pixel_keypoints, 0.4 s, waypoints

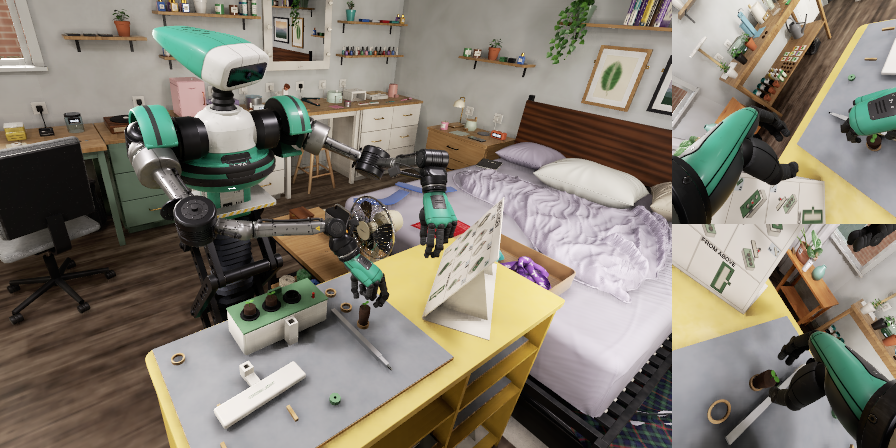R 84 199 1042, -6 88 47, 91 24 -34, 44, tips 15 17 124, 24 76 126, 6 76 125, -10 40 66, -22 39 59. L 230 58 975, -5 87 49, -12 -49 86, 41, tips 15 -19 125, 24 -75 125, 7 -75 126, -10 -40 66, -22 -39 60. Base. Camera 1583, 6 -88 -48

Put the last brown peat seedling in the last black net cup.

R532568515519617513537626517t500505500i500493500m500494500r500500500l500500500 L598469500t500500500r500500500l500500500 B500500500
